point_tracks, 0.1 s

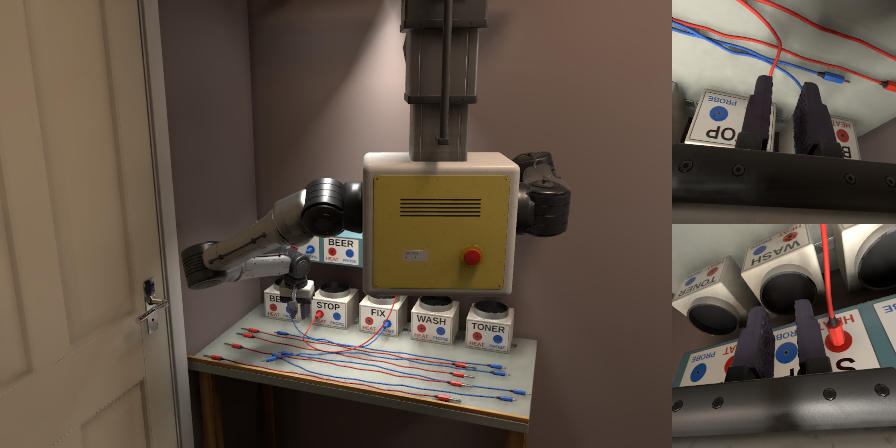R 249 105 1759, 8 93 35, -84 -12 52, 21. L -111 268 1814, 6 89 45, -97 -5 22, 21. Base. Camera 838, -1 -97 -26
0: (418.3, 220.6, 1.716)
1: (426.1, 259.7, 1.748)
2: (413.4, 257.6, 1.770)
10: (294.8, 277.8, 1.760)
11: (291.8, 310.9, 1.818)
12: (304.8, 312.0, 1.809)
base: (0.000, 0.000, 0.000)

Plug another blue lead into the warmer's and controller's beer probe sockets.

0: (428.7, 231.8, 1.715)
1: (436.3, 271.4, 1.741)
2: (424.8, 268.4, 1.768)
10: (293.4, 279.5, 1.755)
11: (288.3, 313.0, 1.811)
12: (301.9, 313.0, 1.810)
